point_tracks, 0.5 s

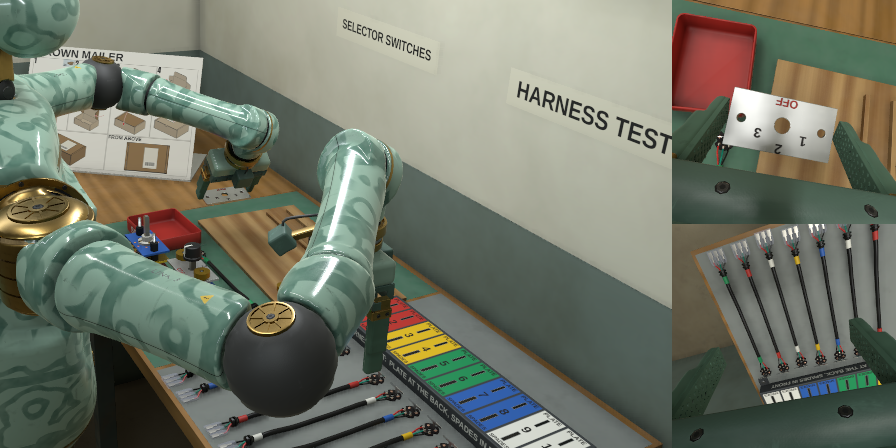R 12 132 997, -6 91 41, -48 -39 78, 110. L -219 -70 1669, -34 47 81, 87 -15 46, 93. Base. Camera 764, 6 -91 -41
0: (352.8, 243.2, 0.947)
1: (373.9, 363.2, 0.946)
2: (319.5, 308.5, 1.048)
10: (239.5, 155.0, 1.572)
11: (250.5, 183.9, 1.695)
12: (197.2, 191.6, 1.643)
base: (0.000, 0.000, 0.000)

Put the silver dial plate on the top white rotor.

0: (352.9, 243.2, 0.947)
1: (374.0, 363.3, 0.946)
2: (319.6, 308.5, 1.047)
10: (228.1, 143.9, 1.537)
11: (206.5, 177.9, 1.641)
12: (180.5, 195.5, 1.553)
